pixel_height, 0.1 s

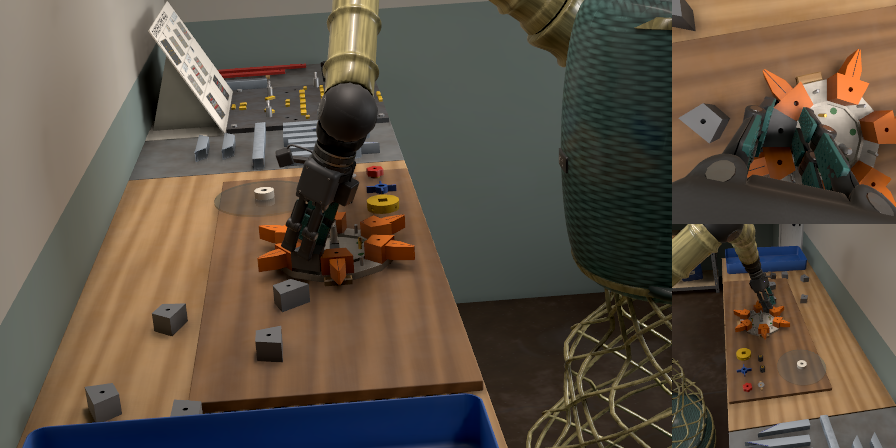R -87 625 1552, -34 92 17, 45 0 89, 34. Camera 704, -2 36 93, 100 6 0

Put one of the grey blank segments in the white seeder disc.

R305241074500500500466
